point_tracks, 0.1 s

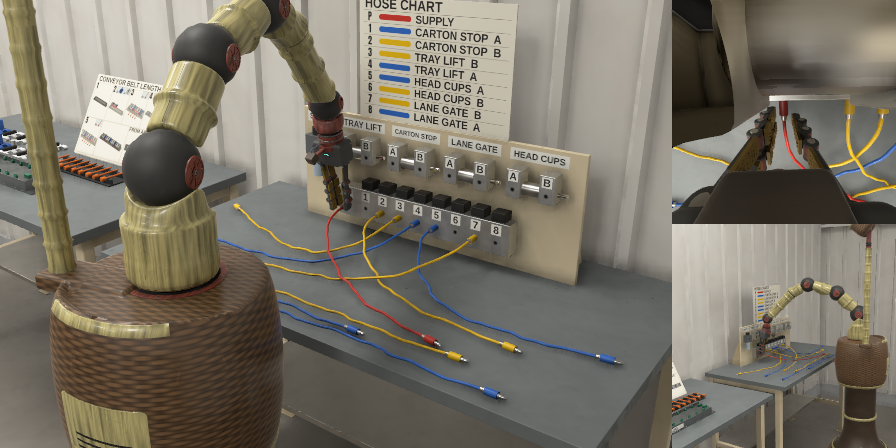R 14 -60 2001, 14 85 52, 79 22 -57, 25. Base. Camera 805, -2 -92 -38
0: (333.8, 159.8, 1.939)
1: (333.5, 198.7, 2.014)
2: (347.0, 202.1, 1.988)
base: (0.000, 0.000, 0.000)

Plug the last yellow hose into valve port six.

0: (329.1, 156.6, 1.906)
1: (329.2, 196.3, 1.980)
2: (342.7, 199.7, 1.955)
